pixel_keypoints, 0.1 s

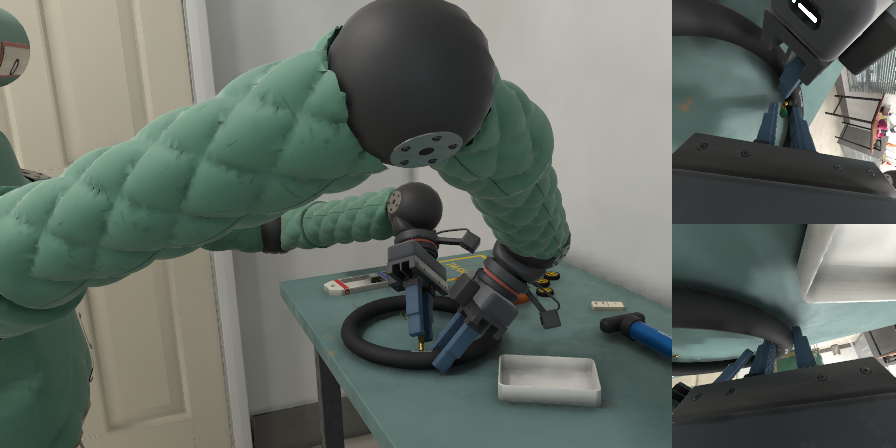R 145 184 936, -59 79 15, 7 23 -97, 24. L 123 154 979, -2 86 -52, -55 -44 -71, 18. Camera 426, -6 -97 -24

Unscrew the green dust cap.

R657595500602691487604700513 L580547500580653507586660494
